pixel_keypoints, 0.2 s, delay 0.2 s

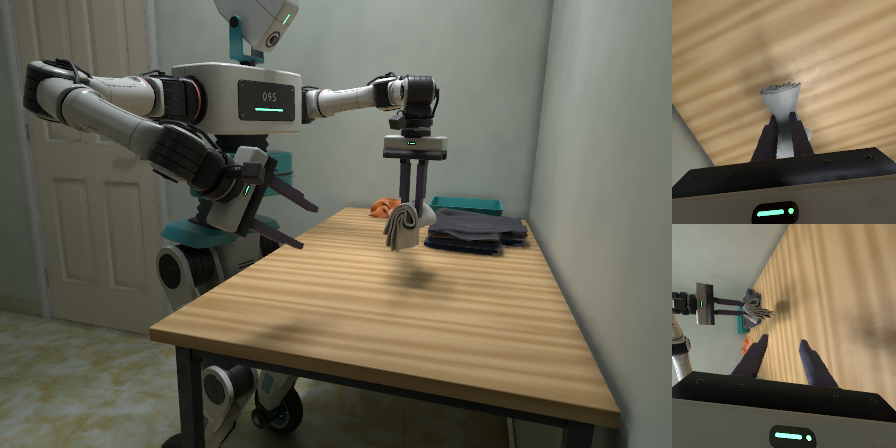R -59 2 779, 58 37 72, -36 92 -17, 58. L 168 -26 992, -2 98 22, -88 -12 46, 20. Base. Camera 1120, 2 -98 -22

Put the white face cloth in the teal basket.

R416458500 L579392518569470515583472520 B500500500
